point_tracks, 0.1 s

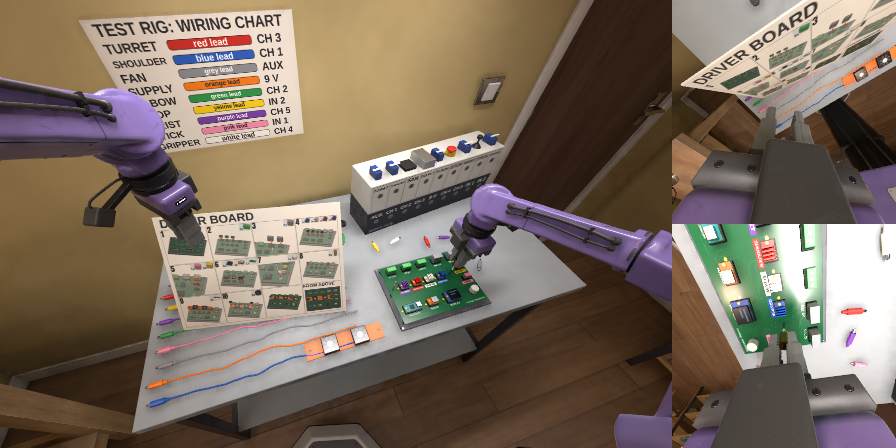R 332 96 710, 0 68 74, -28 -70 65, 12. L -272 20 486, 0 67 74, 86 38 -35, 24. Base. Camera 1543, 0 -68 -74
0: (474.4, 229.4, 0.622)
1: (460.7, 263.3, 0.700)
2: (453.8, 253.9, 0.721)
10: (155.7, 182.9, 0.397)
11: (196.4, 238.5, 0.478)
12: (180.6, 229.2, 0.494)
base: (0.000, 0.000, 0.000)

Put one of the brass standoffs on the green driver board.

0: (473.7, 230.5, 0.625)
1: (458.9, 262.3, 0.707)
2: (454.6, 256.5, 0.720)
10: (155.7, 182.9, 0.397)
11: (196.4, 238.6, 0.478)
12: (180.7, 229.2, 0.494)
